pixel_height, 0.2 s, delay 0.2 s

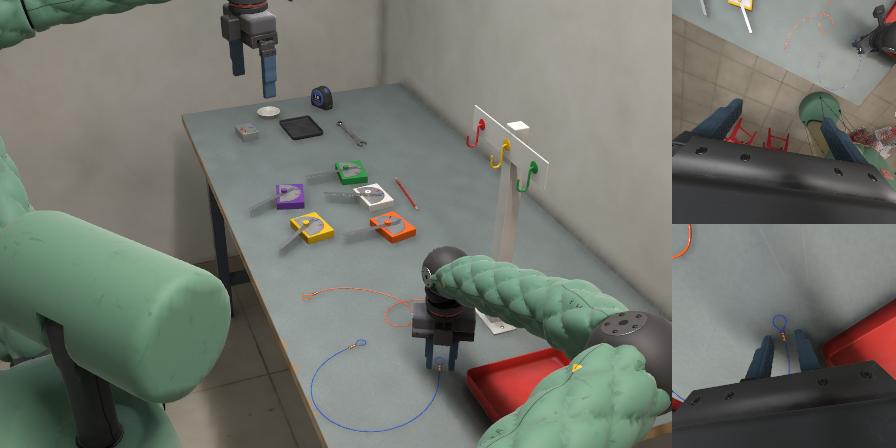R 184 990 1085, 0 100 0, 99 0 -13, 30. L -147 493 1253, 0 100 0, 52 0 -86, 110. Camera 1010, -1 53 85, 100 1 0

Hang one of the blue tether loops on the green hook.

R439364011500500500500 L252078517500500500500
